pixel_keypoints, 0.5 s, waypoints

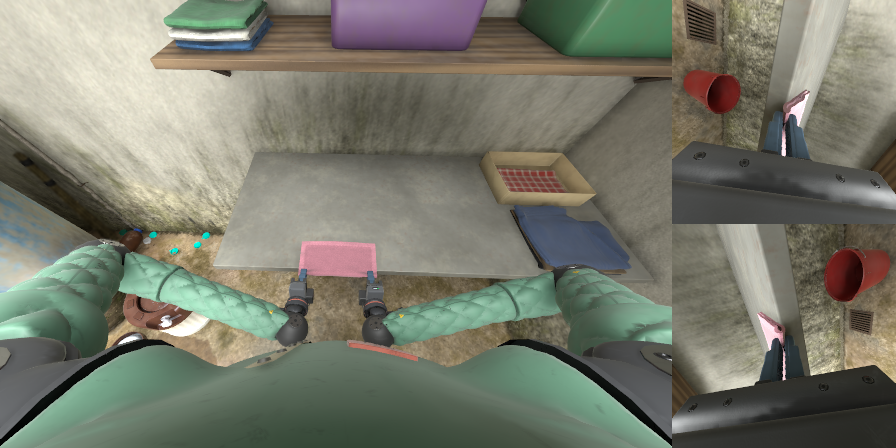R 118 180 778, 2 -53 85, -1 85 53, 5. L -112 174 782, 3 -53 85, 1 -85 -53, 7. Base. Head 0 55. Camera 1571, 0 -57 -82

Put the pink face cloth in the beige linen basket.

R538610477533567488533572480 L460605477467563488466569480 B500500500 E501500
